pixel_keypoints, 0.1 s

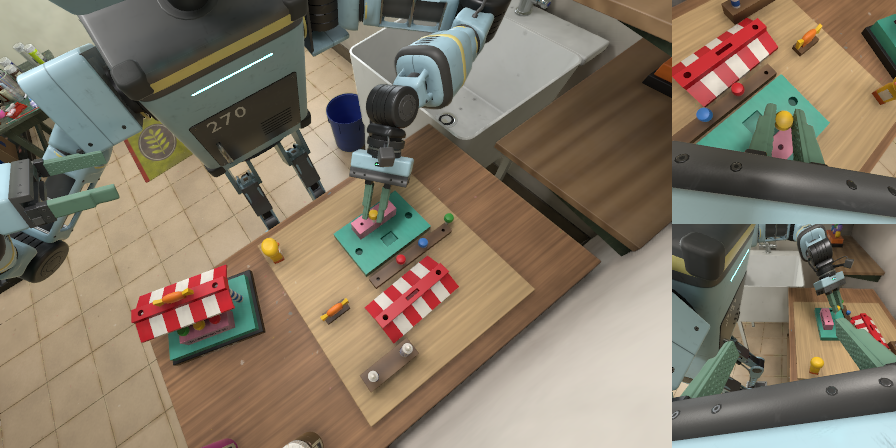R -351 -74 462, 80 -35 49, 60 53 -60, 110. L 76 -20 631, -11 91 39, -94 -23 27, 19. Base. Camera 682, -13 -44 -89

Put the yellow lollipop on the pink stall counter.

R160463500 L549387523528469524543475525
